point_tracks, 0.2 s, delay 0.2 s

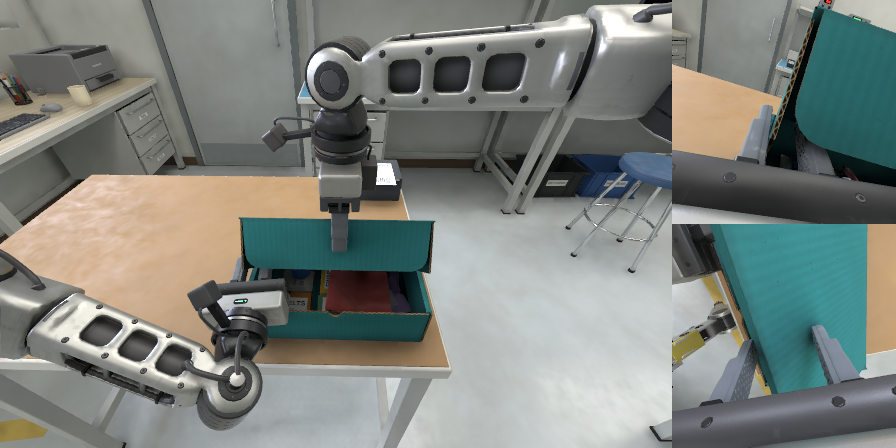R 6 7 425, 0 77 64, 2 -64 77, 55. L -131 48 473, -5 -68 73, 100 -8 0, 24. Base. Head 0 40. Camera 473, 0 -77 -64
0: (339.8, 153.0, 0.348)
1: (338.4, 245.3, 0.396)
2: (339.1, 212.1, 0.453)
10: (243.0, 318.9, 0.385)
11: (269.4, 250.6, 0.473)
12: (242.8, 252.9, 0.473)
base: (0.000, 0.000, 0.000)
head: (-0.001, 0.699)

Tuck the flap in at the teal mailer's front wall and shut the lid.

0: (339.7, 153.8, 0.349)
1: (338.4, 245.7, 0.397)
2: (339.1, 213.1, 0.454)
10: (236.3, 349.9, 0.355)
11: (265.6, 271.0, 0.443)
12: (237.3, 273.4, 0.443)
head: (-0.004, 0.699)
